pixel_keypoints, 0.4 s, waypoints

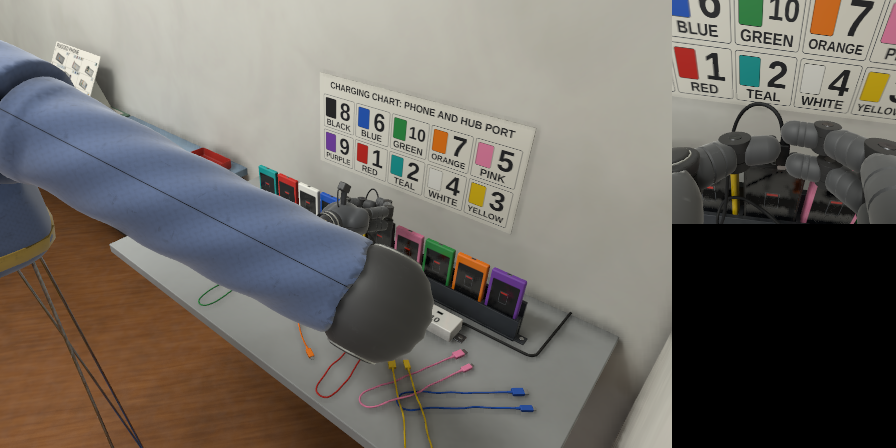R 102 -43 1183, 62 -24 75, 78 30 -55, 2, tips 0 -15 159, 15 7 161, -15 13 161. Base. Camera 1661, 1 -84 -54

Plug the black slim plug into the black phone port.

R514483519542462512548465515t500511494i500491494m500490495
